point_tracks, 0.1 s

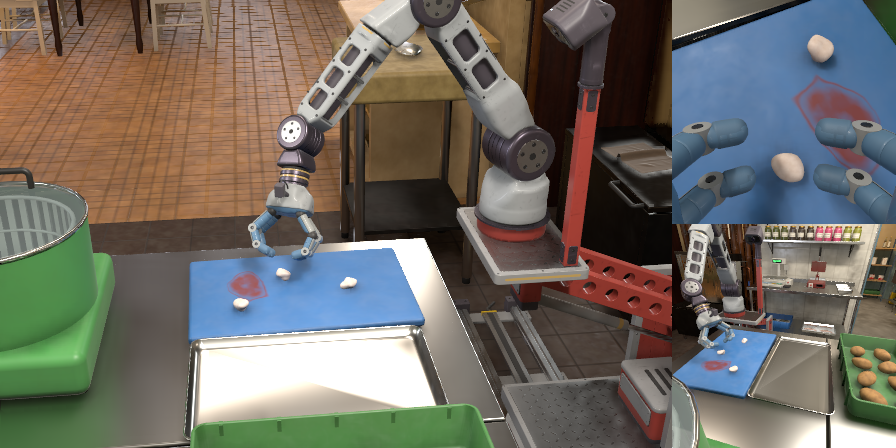R -108 69 1710, -14 98 -16, -97 -11 23, 44, tips 18 -31 133, 18 29 130, -18 29 130, -18 -29 130. Camera 1776, -1 -90 -43
0: (290.0, 198.8, 1.729)
1: (296.2, 259.4, 1.703)
2: (265.5, 255.7, 1.718)
3: (0.018, -0.031, 0.133)
4: (0.018, 0.029, 0.130)
5: (-0.018, 0.029, 0.130)
6: (-0.018, -0.029, 0.130)

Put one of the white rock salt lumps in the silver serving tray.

0: (289.3, 200.0, 1.732)
1: (296.2, 260.5, 1.705)
2: (264.6, 256.8, 1.720)
3: (0.018, -0.031, 0.131)
4: (0.018, 0.031, 0.131)
5: (-0.018, 0.031, 0.131)
6: (-0.018, -0.031, 0.131)
